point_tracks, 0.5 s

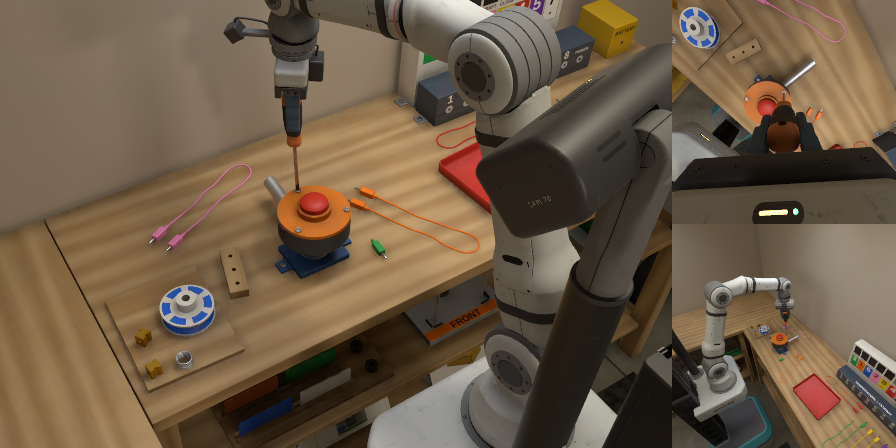R -66 -170 1295, -2 70 71, 5 -71 70, 31. Base. Camera 1920, 2 -71 -71
0: (292.4, 49.7, 1.210)
1: (291.8, 124.9, 1.277)
2: (294.6, 104.6, 1.313)
base: (0.000, 0.000, 0.000)

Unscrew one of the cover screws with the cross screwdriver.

0: (293.8, 52.3, 1.211)
1: (303.0, 123.4, 1.286)
2: (285.4, 110.9, 1.307)
